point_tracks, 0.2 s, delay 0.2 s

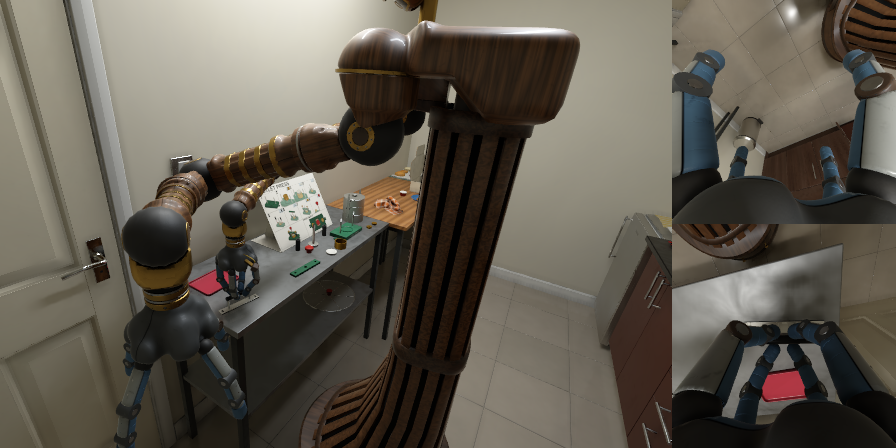R -330 227 1126, -6 91 40, -100 -6 -3, 22, tips 0 -21 179, 22 0 180, 0 20 180, -22 0 179. L -259 275 562, -6 92 40, 32 -36 88, 195, tips 0 110 179, 110 0 179, 0 -110 179, -110 0 179. Base. Camera 731, 6 -92 -40
0: (235.7, 259.2, 1.078)
1: (243.9, 290.4, 1.127)
2: (231.5, 289.8, 1.126)
3: (0.000, -0.021, 0.179)
4: (0.022, 0.000, 0.180)
5: (0.000, 0.020, 0.180)
6: (-0.022, 0.000, 0.179)
10: (172.6, 329.9, 0.515)
11: (221.5, 343.0, 0.657)
12: (126.4, 446.2, 0.468)
13: (0.000, 0.110, 0.179)
14: (0.110, 0.000, 0.179)
15: (0.000, -0.110, 0.179)
16: (-0.110, 0.000, 0.179)
base: (0.000, 0.000, 0.000)

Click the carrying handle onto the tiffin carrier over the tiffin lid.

0: (235.7, 259.4, 1.079)
1: (240.7, 290.4, 1.127)
2: (234.7, 290.1, 1.126)
3: (0.000, -0.006, 0.170)
4: (0.000, 0.000, 0.167)
5: (0.001, -0.002, 0.167)
6: (-0.001, -0.001, 0.168)
10: (172.5, 330.0, 0.515)
11: (221.4, 343.1, 0.656)
12: (126.3, 446.3, 0.468)
